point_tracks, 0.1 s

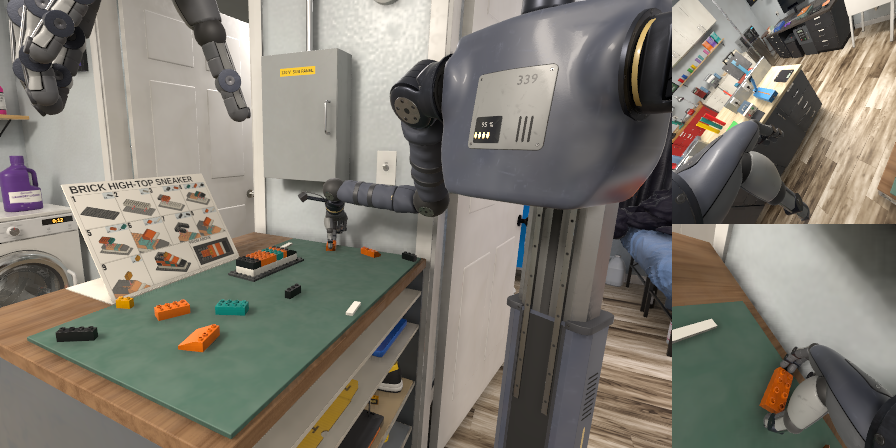R -17 62 1329, -1 98 21, 5 -21 98, 71, tips 15 3 124, 24 90 125, 6 90 125, -9 40 66, -22 39 59. L -125 -86 263, -2 98 21, 84 -10 54, 96, tips 15 12 123, 21 -106 124, 4 -106 125, -13 -107 122, -28 -104 102. Base. Camera 371, 2 -98 -21
0: (330.4, 206.8, 1.305)
1: (329.3, 244.2, 1.285)
2: (330.9, 237.6, 1.374)
3: (0.015, 0.003, 0.124)
4: (0.024, 0.090, 0.125)
5: (0.006, 0.090, 0.125)
6: (-0.009, 0.040, 0.066)
7: (-0.022, 0.039, 0.059)
10: (137.4, -102.1, 0.238)
11: (235.6, 104.6, 0.294)
12: (49.1, 92.0, 0.232)
13: (0.015, 0.012, 0.123)
14: (0.021, -0.106, 0.124)
15: (0.004, -0.106, 0.125)
16: (-0.013, -0.107, 0.122)
17: (-0.028, -0.104, 0.102)
base: (0.000, 0.000, 0.000)

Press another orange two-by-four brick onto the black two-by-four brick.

0: (330.7, 208.2, 1.306)
1: (329.7, 245.2, 1.291)
2: (331.1, 239.2, 1.371)
3: (0.015, 0.008, 0.124)
4: (0.024, 0.085, 0.125)
5: (0.006, 0.085, 0.125)
6: (-0.010, 0.040, 0.065)
7: (-0.021, 0.039, 0.060)
10: (137.3, -102.0, 0.238)
11: (235.6, 104.7, 0.294)
12: (49.0, 92.2, 0.232)
